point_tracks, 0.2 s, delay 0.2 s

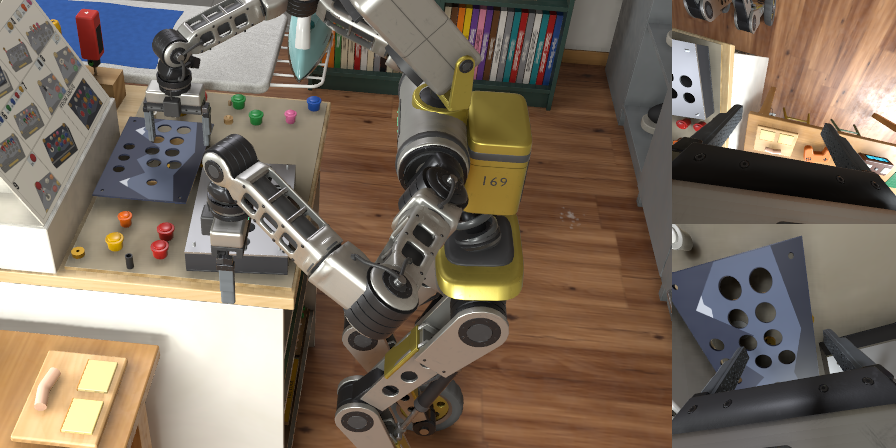R -327 -183 1931, -4 76 65, 100 9 -5, 105. L -158 69 1436, -4 76 65, -7 65 -76, 110. Base. Camera 2071, 4 -76 -65
0: (174.2, 86.2, 1.853)
1: (149.1, 133.0, 1.933)
2: (208.0, 137.9, 1.928)
10: (231.0, 208.1, 1.358)
11: (226.8, 297.1, 1.386)
12: (239.9, 240.0, 1.485)
base: (0.000, 0.000, 0.000)

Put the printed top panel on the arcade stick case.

0: (174.6, 91.8, 1.861)
1: (149.7, 138.1, 1.942)
2: (208.3, 143.0, 1.936)
10: (231.0, 208.2, 1.358)
11: (226.8, 297.2, 1.386)
12: (239.9, 240.1, 1.485)
